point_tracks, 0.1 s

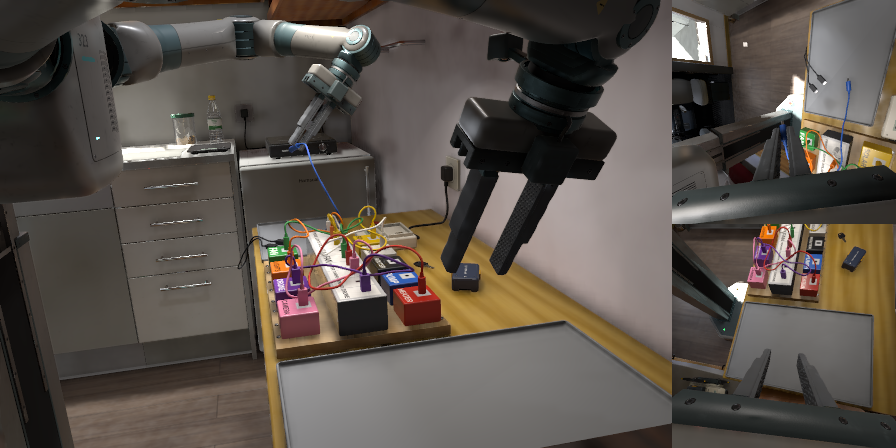R 148 36 550, -19 79 58, 97 6 24, 46. L -86 -184 1184, -56 83 4, 75 48 46, 11. Base. Camera 400, -6 -96 -26
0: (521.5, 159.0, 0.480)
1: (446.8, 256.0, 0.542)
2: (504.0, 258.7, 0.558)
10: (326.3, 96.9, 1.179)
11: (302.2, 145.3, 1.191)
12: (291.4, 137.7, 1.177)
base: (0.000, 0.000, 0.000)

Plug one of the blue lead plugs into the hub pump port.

0: (521.6, 159.3, 0.480)
1: (446.9, 256.2, 0.542)
2: (504.1, 259.0, 0.558)
10: (335.5, 104.0, 1.151)
11: (308.5, 151.5, 1.146)
12: (301.0, 146.2, 1.143)
